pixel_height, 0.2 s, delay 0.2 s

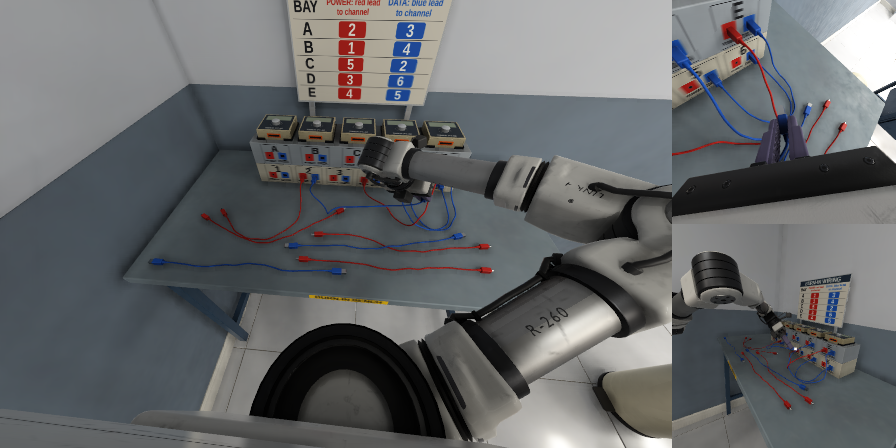R 233 407 439, 67 69 25, 67 -43 -61, 12. Base. Head 5 50. Camera 543, 0 76 64, 100 0 0

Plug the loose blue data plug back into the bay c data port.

R410192138492493491488
